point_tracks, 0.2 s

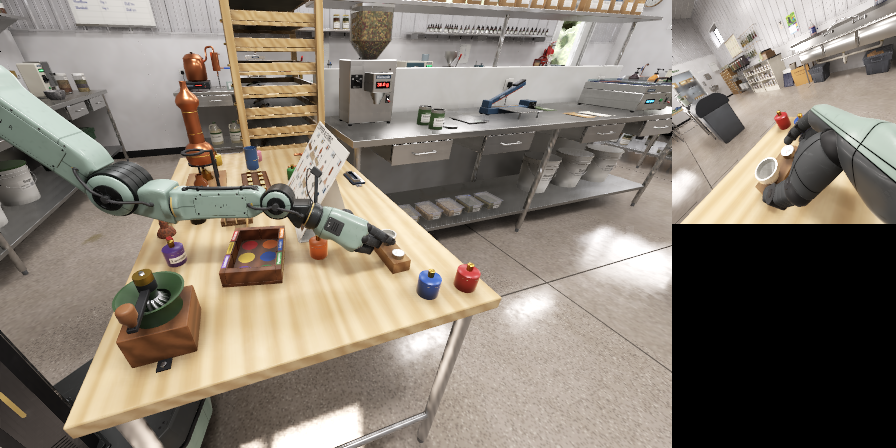R 104 22 728, 66 18 73, 63 41 -66, 52, tips 19 7 149, 20 105 150, 8 53 89, -13 48 80. Base. Camera 486, 0 -85 -52
0: (346.0, 223.0, 0.640)
1: (365.3, 225.6, 0.752)
2: (385.4, 237.6, 0.704)
3: (0.019, 0.007, 0.149)
4: (0.020, 0.105, 0.150)
5: (0.008, 0.053, 0.089)
6: (-0.013, 0.048, 0.080)
base: (0.000, 0.000, 0.000)

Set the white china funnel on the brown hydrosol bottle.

0: (348.7, 223.2, 0.645)
1: (368.0, 226.2, 0.755)
2: (386.8, 237.3, 0.711)
3: (0.019, 0.012, 0.149)
4: (0.020, 0.103, 0.150)
